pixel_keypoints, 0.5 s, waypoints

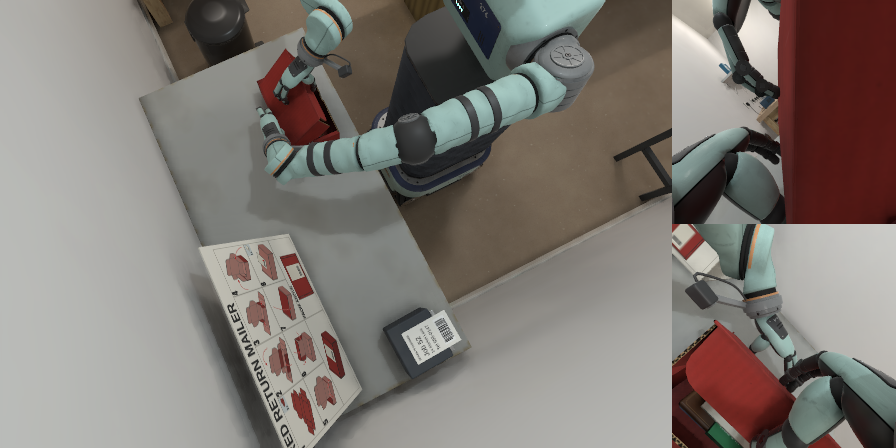R -90 -313 919, 4 16 99, -91 41 -4, 58, tips 12 3 105, 17 73 105, 4 74 105. L -162 -251 992, -9 -17 98, 46 87 19, 72, tips 12 3 104, 18 -81 105, 3 -82 105. Base. Camera 1772, 0 -18 -98

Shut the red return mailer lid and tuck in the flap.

R464264521476302521453315513t501508500i500498500m500498500 L434349500445377500430333501t501499500i500499500m500501500 B500500500
